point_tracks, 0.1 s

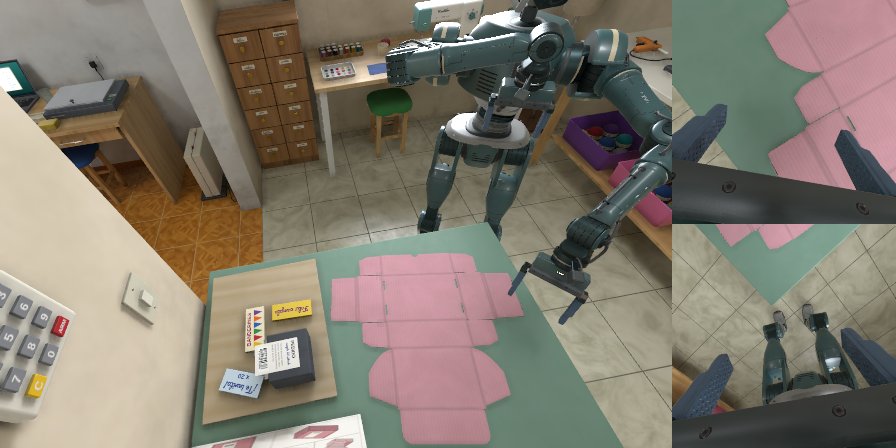R 450 -245 822, 8 63 78, -94 -22 27, 110. L 498 199 791, -26 86 44, -76 -46 46, 110. Base. Camera 1727, -8 -63 -78
0: (527.8, 83.0, 0.729)
1: (537.8, 131.5, 0.804)
2: (482.9, 124.6, 0.840)
10: (563.5, 264.5, 0.738)
11: (509.4, 288.6, 0.822)
12: (564.3, 319.0, 0.761)
base: (0.000, 0.000, 0.000)

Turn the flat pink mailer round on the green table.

0: (527.6, 83.6, 0.729)
1: (528.9, 130.9, 0.810)
2: (491.0, 126.2, 0.835)
10: (563.8, 264.8, 0.739)
11: (517.6, 293.3, 0.813)
12: (555.6, 314.3, 0.771)
